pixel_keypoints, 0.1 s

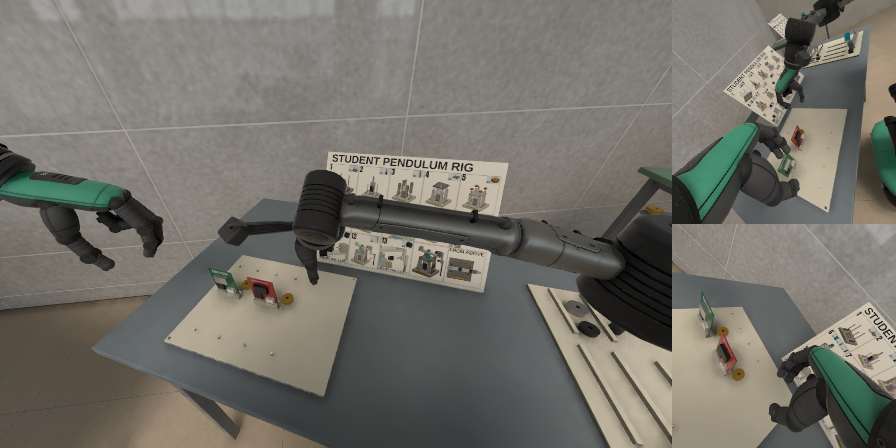R -49 87 439, 4 82 57, -23 -55 80, 38, tips 15 20 124, 24 73 125, 6 73 125, -10 40 66, -21 39 59. L -311 45 334, 14 86 49, -87 34 -35, 38, tips 15 -20 125, 23 -74 125, 7 -73 126, -10 -41 66, -21 -39 60. Base. Head 6 21. Camera 1209, -3 -82 -57

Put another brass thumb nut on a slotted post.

R464491507475584501470549511t500500500i500500499m500500500r500500500l501500500 L237430509272554512314534504t500500500i500500500m500500500r500500500l500500500
